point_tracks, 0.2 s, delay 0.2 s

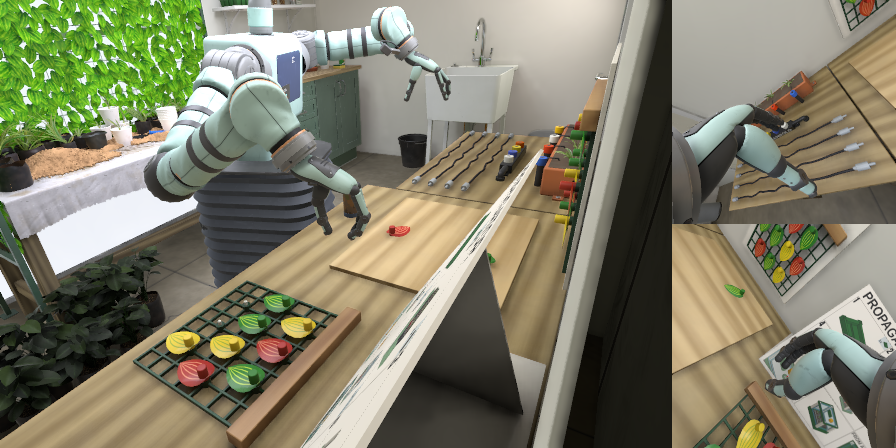R 7 7 584, 7 90 44, 94 9 -33, 26, tips 13 20 104, 20 58 105, 6 58 105. L 235 -331 1046, 7 89 45, -97 -4 24, 81, tips 13 10 103, 18 -89 104, 3 -90 105. Camera 412, -7 -89 -45
0: (333.6, 147.3, 0.532)
1: (325.0, 226.5, 0.592)
2: (354.6, 229.5, 0.577)
3: (0.013, 0.020, 0.104)
4: (0.020, 0.058, 0.105)
5: (0.006, 0.058, 0.105)
10: (426.7, 45.9, 0.992)
11: (405.8, 96.6, 1.058)
12: (445.3, 95.3, 1.034)
13: (0.013, 0.010, 0.103)
14: (0.018, -0.089, 0.104)
15: (0.003, -0.090, 0.105)

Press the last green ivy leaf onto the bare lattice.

0: (396.4, 136.0, 0.557)
1: (383.0, 212.2, 0.620)
2: (411.7, 216.6, 0.598)
10: (426.7, 45.8, 0.992)
11: (405.8, 96.6, 1.058)
12: (445.3, 95.2, 1.034)
